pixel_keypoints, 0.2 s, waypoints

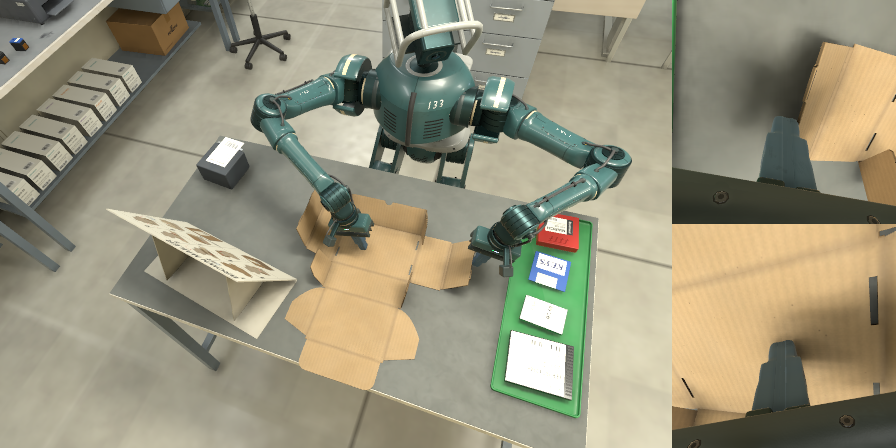R 77 60 1214, 38 60 70, -86 -4 50, 0. L 366 96 1100, -15 48 86, -94 -34 3, 0. Base. Camera 1059, -9 -55 -83

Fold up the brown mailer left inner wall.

R512496511531534509522533513 L656522500625546498632551501 B500500500
